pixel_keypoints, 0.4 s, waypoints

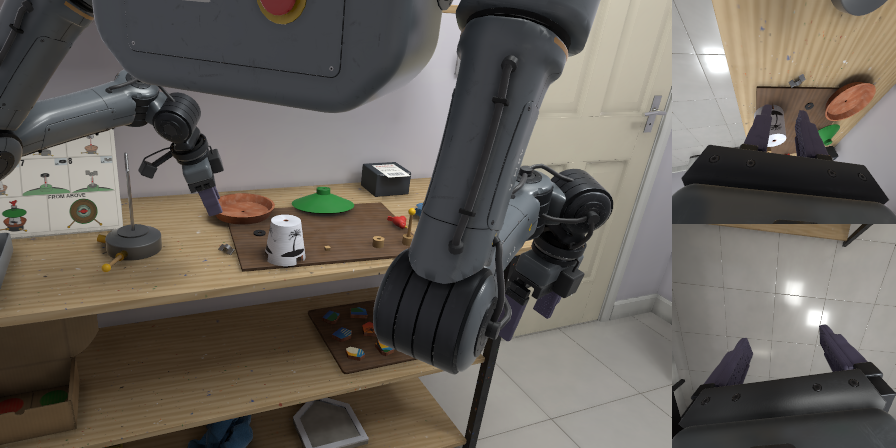R 291 145 814, -15 84 52, 79 -22 57, 94. L -254 -45 1091, 14 70 70, -27 -66 70, 35. Base. Camera 576, 7 -91 -40

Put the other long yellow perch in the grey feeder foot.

R714544500 L409396528435443525426472532 B500500500
